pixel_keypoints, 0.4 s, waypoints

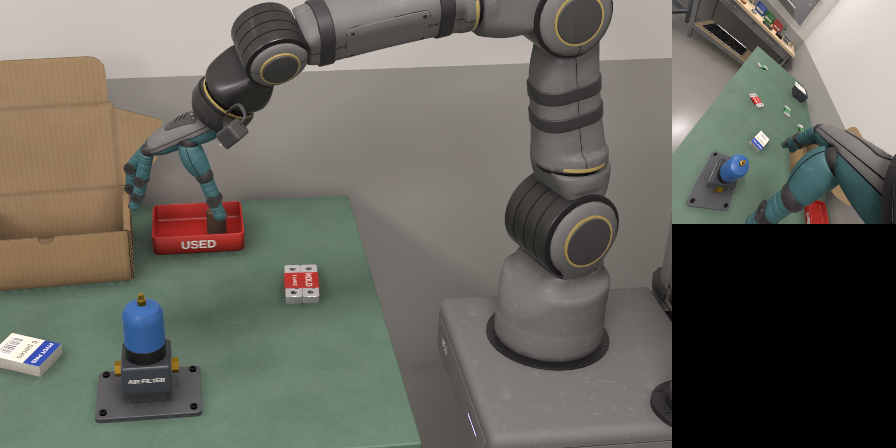R -171 -21 1194, -1 88 48, -95 -16 27, 81, tips 13 -11 103, 20 85 105, 6 90 105. Base. Camera 808, 1 -88 -48

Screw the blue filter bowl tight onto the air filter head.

done
